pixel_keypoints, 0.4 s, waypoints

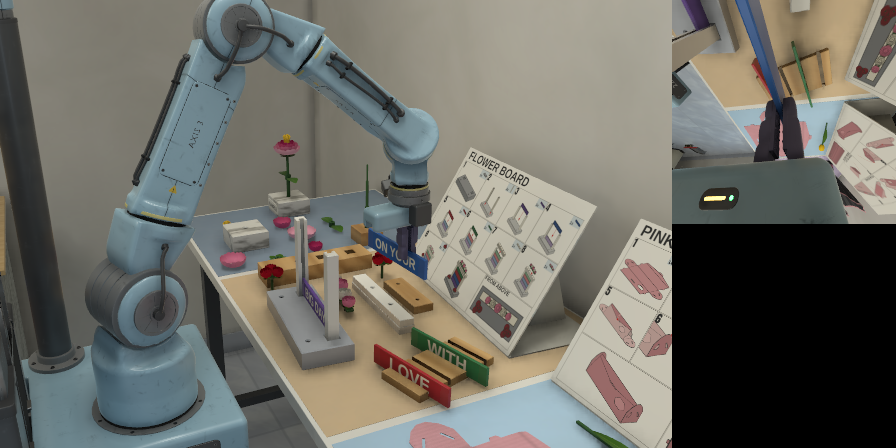R 122 45 1176, 2 93 35, 87 -19 45, 5. Base. Camera 663, -1 -93 -36

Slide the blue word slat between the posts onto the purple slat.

R490375521485478522496476518 B500500500
